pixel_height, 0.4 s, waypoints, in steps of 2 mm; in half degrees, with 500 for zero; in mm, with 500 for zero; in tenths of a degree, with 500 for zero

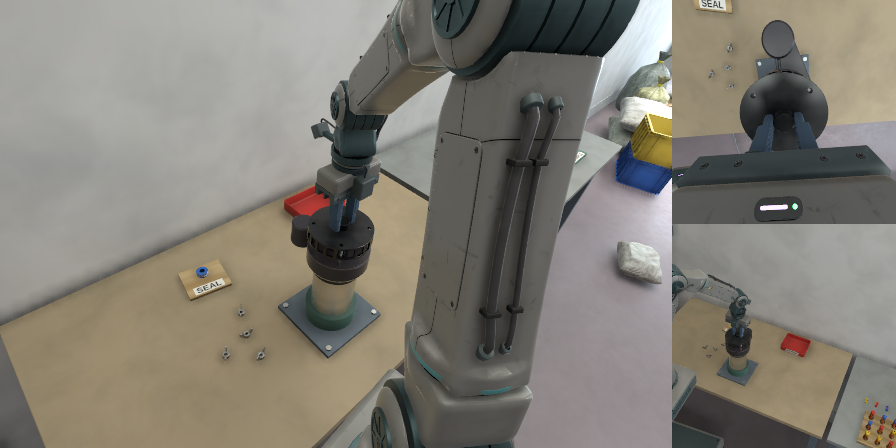R 59 468 557, 0 100 0, 72 0 69, 28. Base. Camera 1529, 7 65 76, 100 -10 0

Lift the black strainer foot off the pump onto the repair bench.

R328207552500500500472 B500500500
